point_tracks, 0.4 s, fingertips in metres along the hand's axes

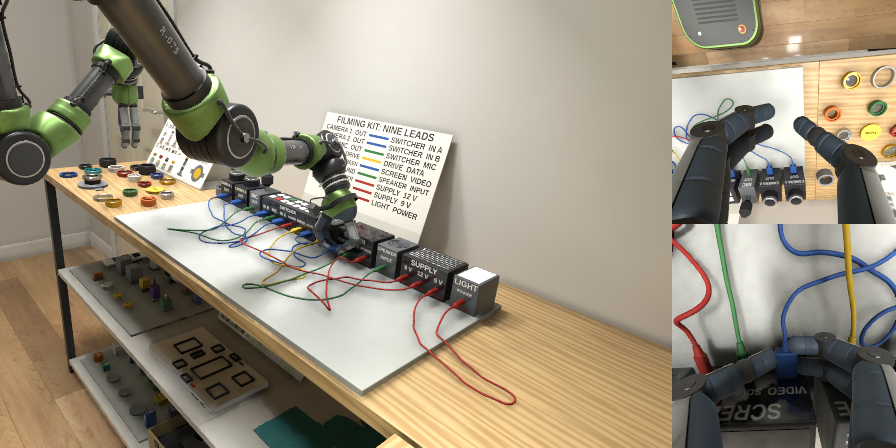R -2 66 1102, -8 95 32, -71 -28 64, 10, tips 0 -14 128, 12 11 130, -12 16 131. L -517 -208 1184, -8 94 33, -56 -31 77, 19, tips 0 18 146, 12 -17 147, -12 -17 147. Base. Camera 447, 7 -94 -33
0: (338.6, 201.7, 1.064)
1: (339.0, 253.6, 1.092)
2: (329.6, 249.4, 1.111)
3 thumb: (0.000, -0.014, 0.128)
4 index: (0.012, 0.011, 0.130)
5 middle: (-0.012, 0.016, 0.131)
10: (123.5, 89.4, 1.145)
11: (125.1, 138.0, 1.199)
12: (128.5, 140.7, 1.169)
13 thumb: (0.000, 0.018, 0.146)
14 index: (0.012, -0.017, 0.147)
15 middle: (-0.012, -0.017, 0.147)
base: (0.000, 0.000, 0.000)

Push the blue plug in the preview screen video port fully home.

0: (336.9, 201.5, 1.060)
1: (336.0, 252.7, 1.093)
2: (329.8, 250.0, 1.106)
3 thumb: (0.000, -0.004, 0.123)
4 index: (0.012, 0.005, 0.127)
5 middle: (-0.012, 0.006, 0.126)
10: (124.6, 89.8, 1.146)
11: (126.1, 138.2, 1.201)
12: (129.6, 141.0, 1.171)
14 index: (0.012, -0.017, 0.146)
15 middle: (-0.012, -0.018, 0.146)
base: (0.001, 0.000, 0.000)
